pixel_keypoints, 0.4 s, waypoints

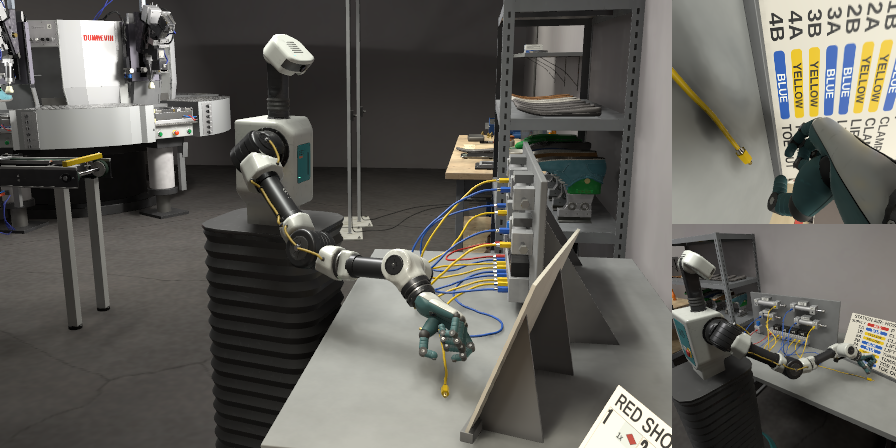R 213 272 1396, -16 85 -49, 97 5 -23, 15, tips 17 26 106, 17 67 107, 6 43 75, -10 40 66, -21 39 60. Base. Camera 651, -1 -97 -22

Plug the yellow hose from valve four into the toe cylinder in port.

R611639510601716499615718501t500502500i500500500m500500500r500500500l501499500 B501499500
